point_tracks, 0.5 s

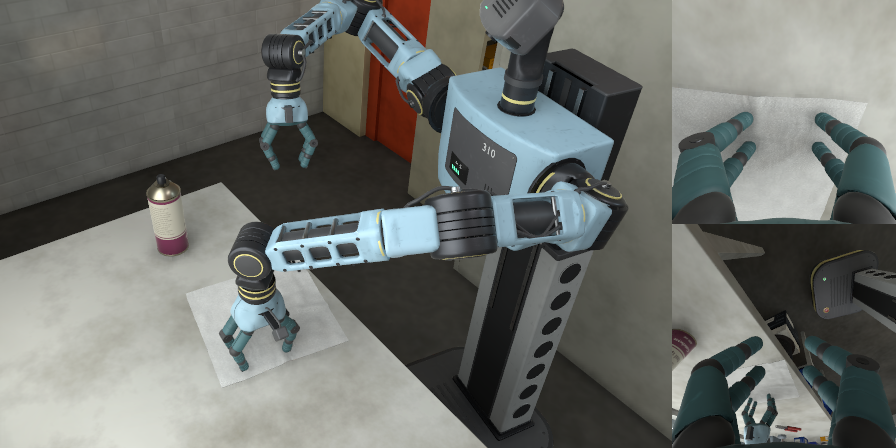R -98 -135 1298, 2 91 40, 99 -8 15, 43, tips 19 -30 131, 19 29 131, -19 29 131, -19 -29 131. L -129 212 1066, -3 78 63, -86 30 -42, 64, tips 18 40 131, 19 -40 131, -19 -40 131, -19 40 131. Camera 847, 3 -78 -62
0: (285.3, 101.8, 1.250)
1: (273.2, 159.7, 1.293)
2: (303.1, 157.7, 1.303)
3: (0.019, -0.030, 0.131)
4: (0.019, 0.029, 0.131)
5: (-0.019, 0.029, 0.131)
6: (-0.019, -0.029, 0.131)
10: (256.7, 297.2, 0.991)
11: (237.4, 355.8, 1.048)
12: (281.5, 337.2, 1.084)
13: (0.018, 0.040, 0.131)
14: (0.019, -0.040, 0.131)
15: (-0.019, -0.040, 0.131)
16: (-0.019, 0.040, 0.131)

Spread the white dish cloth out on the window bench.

0: (285.1, 101.8, 1.250)
1: (272.8, 159.8, 1.294)
2: (303.0, 157.7, 1.303)
4: (0.019, 0.030, 0.131)
5: (-0.019, 0.030, 0.131)
6: (-0.019, -0.030, 0.131)
10: (257.9, 301.3, 0.987)
11: (239.2, 360.6, 1.043)
12: (282.5, 340.7, 1.080)
14: (0.019, -0.040, 0.132)
15: (-0.019, -0.040, 0.132)
16: (-0.019, 0.041, 0.132)
